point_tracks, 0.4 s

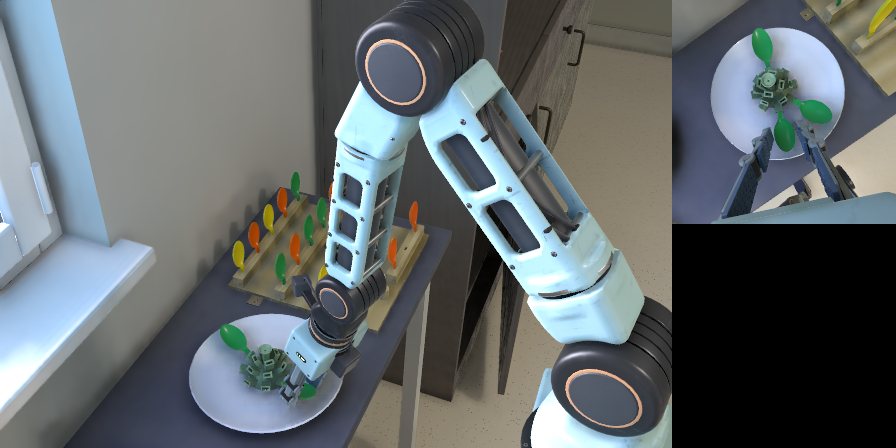R -50 244 1179, -24 59 77, 69 -45 56, 40. Base. Camera 968, 0 -78 -62
0: (320.0, 348.0, 1.086)
1: (287.1, 396.7, 1.162)
2: (315.8, 373.9, 1.196)
base: (0.000, 0.000, 0.000)

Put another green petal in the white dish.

0: (317.6, 330.4, 1.070)
1: (286.5, 383.3, 1.144)
2: (315.6, 360.3, 1.178)
